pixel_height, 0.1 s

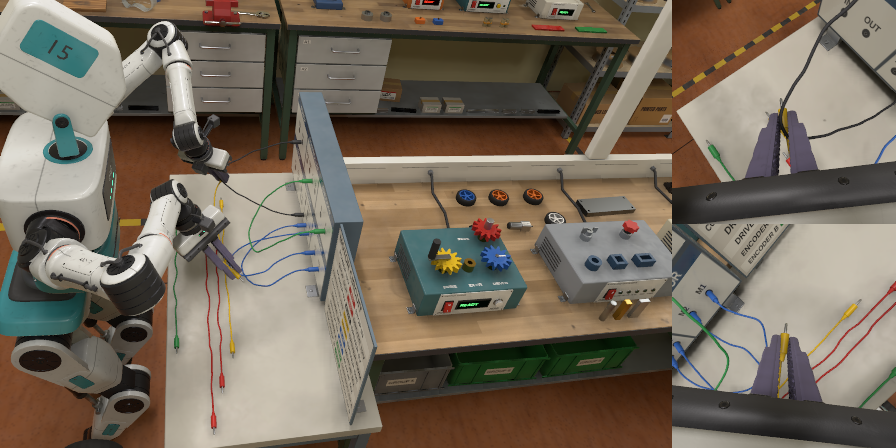R -109 1052 913, 53 85 -1, -62 39 -68, 10. L -187 1062 1273, 25 84 48, 94 -8 -34, 11. Base. Camera 1204, 9 68 72, 99 -13 0

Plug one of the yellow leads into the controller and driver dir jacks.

R240255175511487494490 L231173166498518497489 B500500500
